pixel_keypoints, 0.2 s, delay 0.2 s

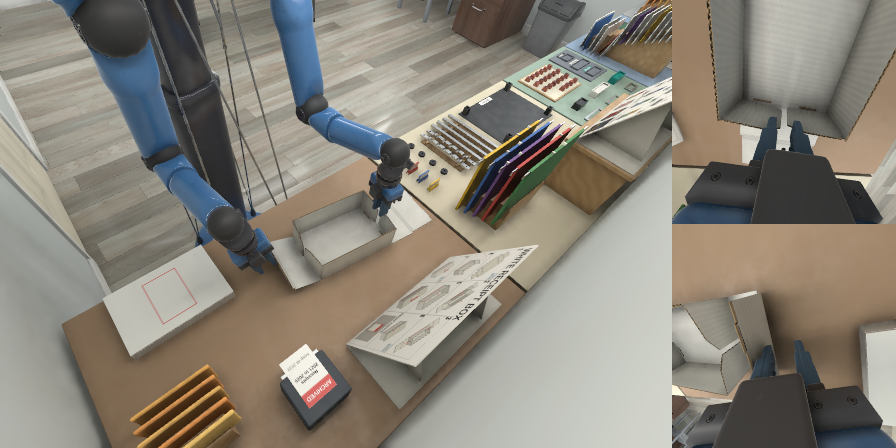R -187 106 941, 21 48 85, -82 56 -11, 30. L 134 -47 1069, -6 58 81, -53 -71 47, 21. Base. Camera 914, 7 -58 -81

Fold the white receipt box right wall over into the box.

R422523512456535510429564511 L549440511537470511547487508 B500500500
